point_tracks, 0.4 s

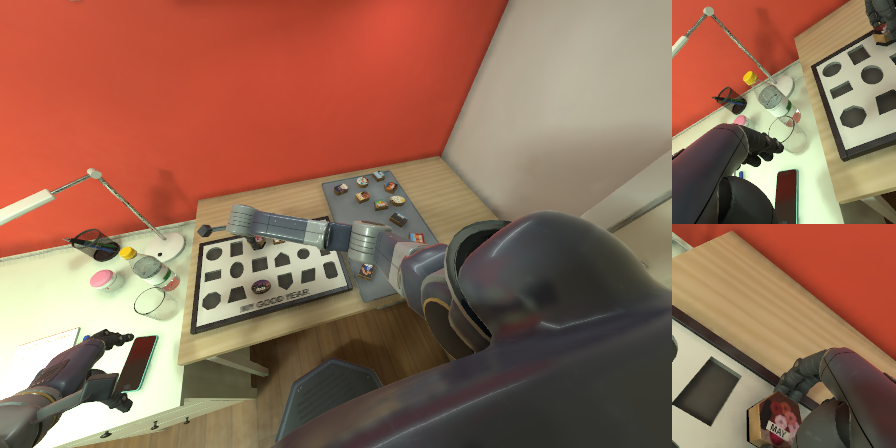R -271 51 753, -3 66 75, -28 -72 63, 42, tips 15 18 124, 24 75 125, 6 75 125, -10 43 56, -22 42 51. L -386 265 408, 0 61 79, 51 68 -53, 96, tips 15 12 123, 21 -106 124, 4 -106 125, -13 -107 122, -28 -104 102. Base. Head -31 52. Camera 672, 0 -62 -79
0: (244.7, 213.4, 0.663)
1: (254.9, 245.5, 0.733)
2: (254.0, 231.4, 0.772)
3: (0.015, 0.018, 0.124)
4: (0.024, 0.075, 0.125)
5: (0.006, 0.075, 0.125)
6: (-0.010, 0.043, 0.056)
7: (-0.022, 0.042, 0.051)
10: (59.2, 360.3, 0.313)
11: (123.7, 403.8, 0.378)
12: (123.1, 338.3, 0.439)
13: (0.015, 0.012, 0.123)
14: (0.021, -0.106, 0.124)
15: (0.004, -0.106, 0.125)
16: (-0.013, -0.107, 0.122)
17: (-0.028, -0.104, 0.102)
base: (0.000, 0.000, 0.000)
head: (-0.534, 0.906)

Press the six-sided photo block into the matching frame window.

0: (246.8, 215.1, 0.674)
1: (256.5, 245.0, 0.748)
2: (255.6, 234.1, 0.779)
3: (0.015, 0.037, 0.120)
4: (0.023, 0.064, 0.123)
5: (0.007, 0.064, 0.122)
6: (-0.011, 0.042, 0.056)
7: (-0.021, 0.042, 0.051)
